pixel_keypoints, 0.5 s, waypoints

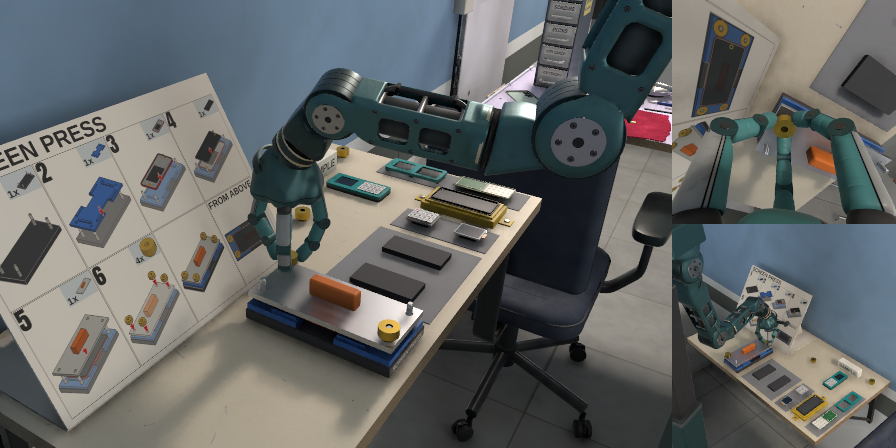R -66 42 911, -4 87 49, 84 29 -45, 21, tips 0 -18 151, 17 10 152, -17 10 152. Base. Camera 1392, 3 -87 -49

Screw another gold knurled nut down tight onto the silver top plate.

R451430501451540502452555498t500506498i492490495m507490495 B500500500
